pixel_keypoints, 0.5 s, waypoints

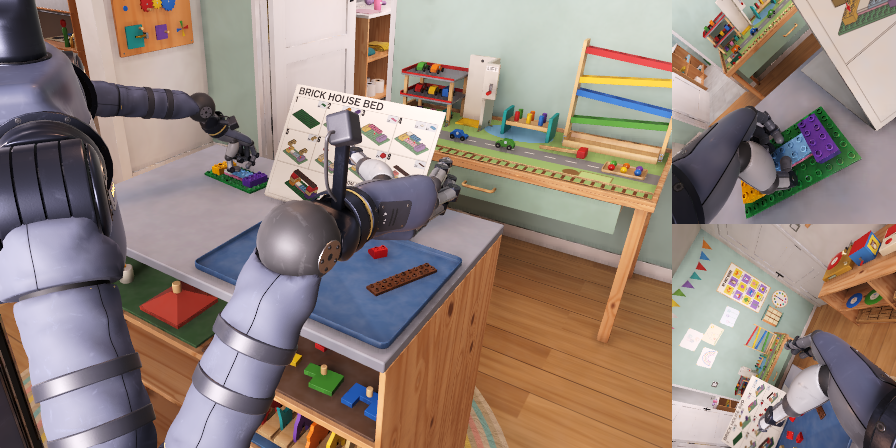R 73 -75 666, 0 -50 87, 98 18 10, 96, tips 15 -12 123, 21 106 124, 4 106 125, -13 107 122, -28 104 102. L -259 -146 1563, 0 91 42, -66 32 -68, 9, tips 17 -30 106, 18 -66 107, 6 -43 74, -10 -41 66, -21 -39 59. Base. Camera 1421, 2 -88 -47

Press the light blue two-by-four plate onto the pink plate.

R572475500 L403357500403421501409418498t500498500i500505500m500500500r500501500l500500500 B500500500
